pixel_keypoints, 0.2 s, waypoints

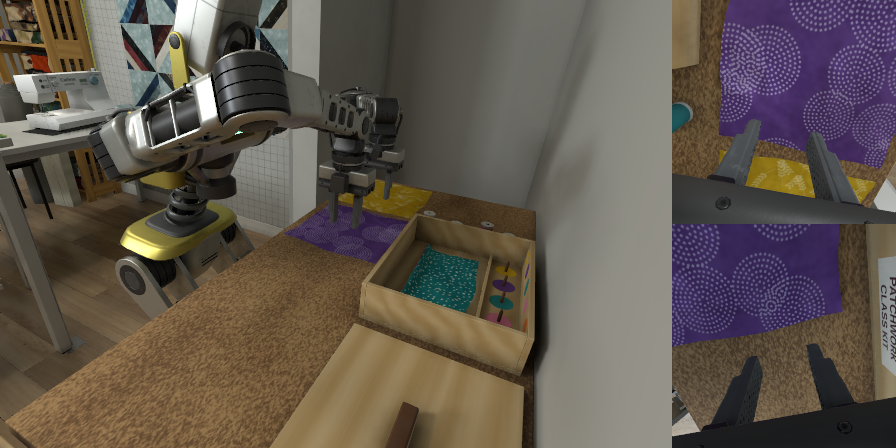R 19 -10 800, -4 90 44, 89 24 -40, 43. L 108 -84 958, -4 89 45, -89 -24 40, 44. Base. Camera 1241, 5 -89 -44

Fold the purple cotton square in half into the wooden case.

R505418536490488533514498534 L539389530524450528546457529 B500500500
